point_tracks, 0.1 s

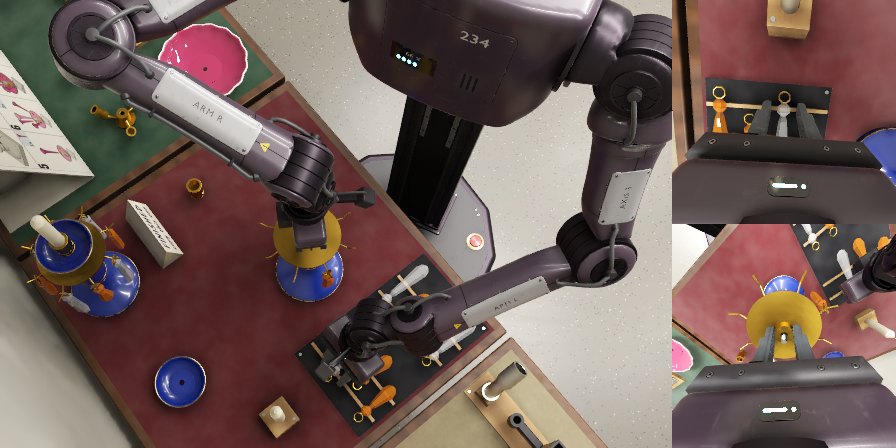R -46 13 1217, -2 33 94, 14 94 -32, 25. L -1 263 1349, -29 50 81, -62 -75 24, 36. Base. Camera 1387, 2 -33 -95
0: (305.3, 205.0, 1.104)
1: (304.7, 217.8, 1.225)
2: (308.3, 244.0, 1.210)
10: (355.1, 343.9, 1.252)
11: (324.8, 356.4, 1.356)
12: (344.1, 381.2, 1.343)
base: (0.000, 0.000, 0.000)

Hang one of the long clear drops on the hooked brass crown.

0: (305.3, 204.7, 1.104)
1: (305.7, 225.0, 1.220)
2: (307.3, 236.5, 1.214)
10: (355.3, 343.8, 1.252)
11: (331.2, 364.1, 1.352)
12: (338.1, 373.1, 1.347)
